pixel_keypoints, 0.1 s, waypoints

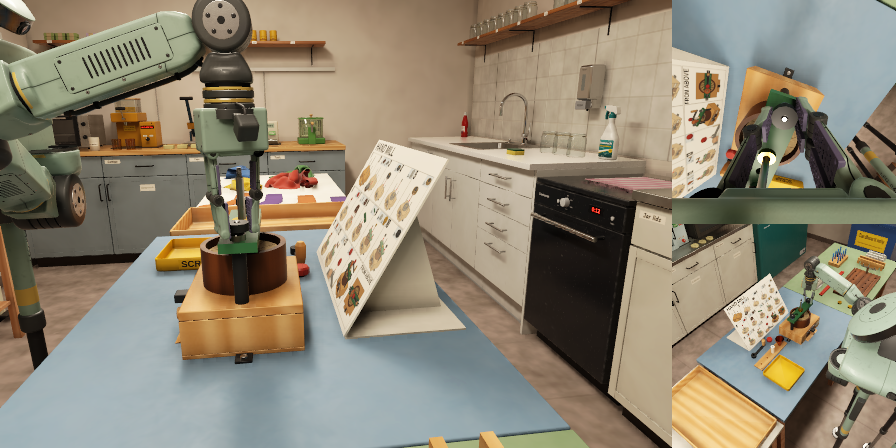R -134 -5 620, 1 97 25, -89 12 -43, 29. Base. Camera 337, -1 -97 -25

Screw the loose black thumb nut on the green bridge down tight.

R394358500408492487393493515 B500500500
